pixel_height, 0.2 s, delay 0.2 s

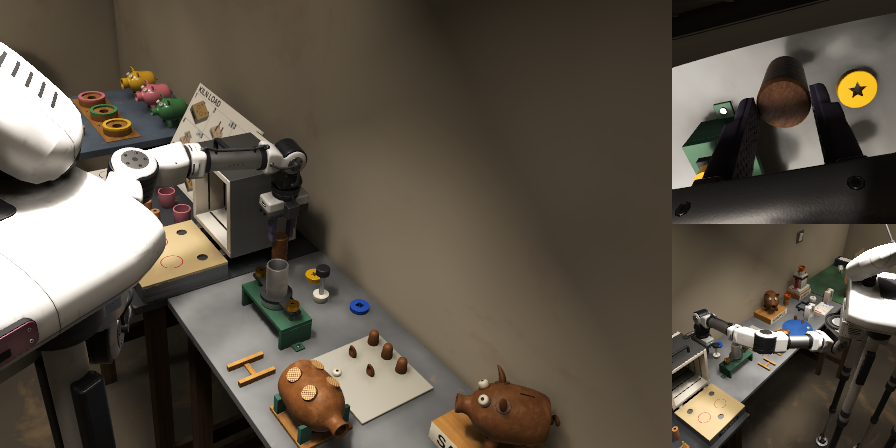R -63 880 1337, -5 100 8, 82 0 57, 38. Base. Camera 1012, 4 53 85, 100 -8 0

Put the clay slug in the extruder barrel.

R281210221500500500497 B500500500
